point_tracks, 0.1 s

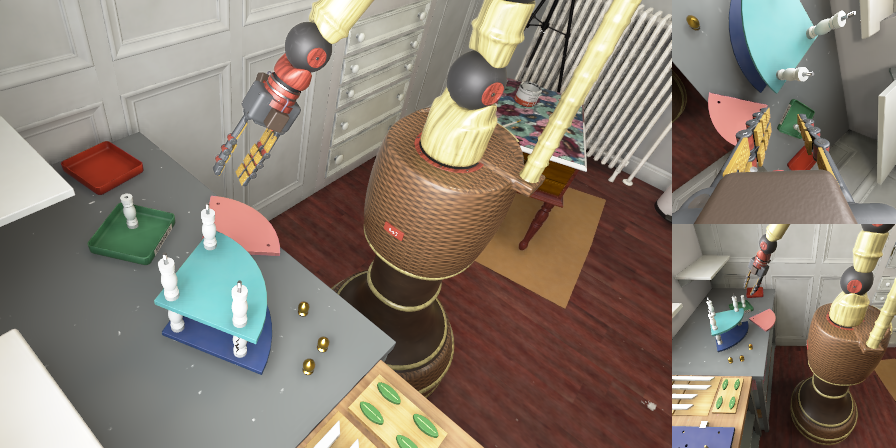R -205 -111 923, -57 71 42, -72 -17 -68, 44. Base. Camera 1628, 14 -70 -70
0: (262.4, 119.1, 0.873)
1: (245.9, 171.3, 0.945)
2: (218.0, 163.2, 0.901)
base: (0.000, 0.000, 0.000)

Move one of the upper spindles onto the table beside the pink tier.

0: (256.9, 119.4, 0.861)
1: (243.4, 172.8, 0.935)
2: (214.5, 166.0, 0.893)
